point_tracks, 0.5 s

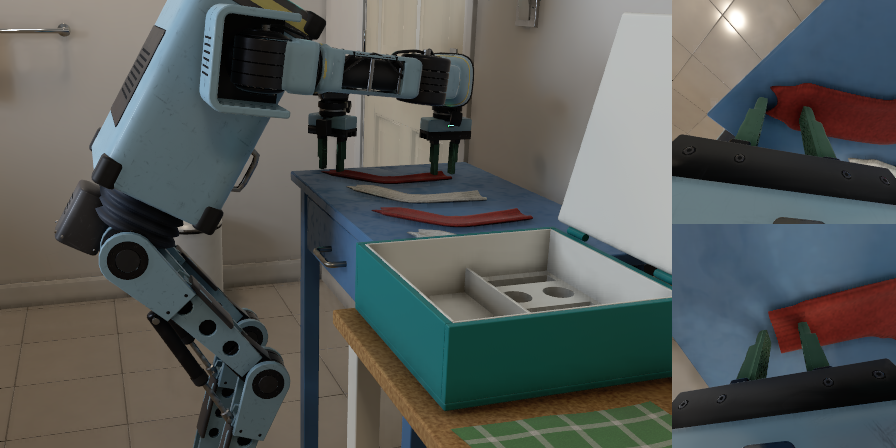R 252 -129 1867, -3 96 28, -94 7 -34, 34. L -11 -141 1902, -2 96 27, 81 18 -56, 40. Base. Camera 559, 1 -96 -28
0: (445.4, 117.3, 1.834)
1: (452.0, 167.6, 1.877)
2: (431.4, 168.6, 1.858)
10: (331.6, 114.1, 1.869)
11: (340.6, 165.8, 1.885)
12: (320.5, 162.4, 1.918)
base: (0.000, 0.000, 0.000)

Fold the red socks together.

0: (444.7, 124.1, 1.839)
1: (451.6, 174.1, 1.881)
2: (431.0, 175.2, 1.862)
10: (331.2, 120.6, 1.873)
11: (340.4, 172.2, 1.888)
12: (320.2, 168.7, 1.922)
